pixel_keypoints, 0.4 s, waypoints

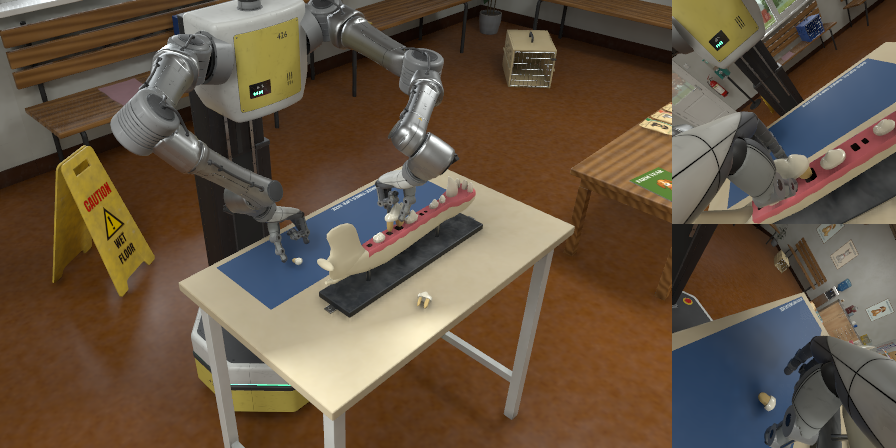R -110 62 1702, 27 88 39, 61 -47 64, 52, tips 11 4 134, 17 98 136, 7 47 80, -11 44 72. L 146 -28 1596, 1 82 57, 71 39 -58, 11, tips 15 -31 134, 17 -69 135, 7 -48 68, -11 -46 60. Base. Camera 1064, -1 -82 -57

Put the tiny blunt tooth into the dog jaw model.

R448484507451554508469538502t501508500i500494499m500500499r500500500 L559422502560487505554483501t498489497i501511497m500500500r500501500 B500500500
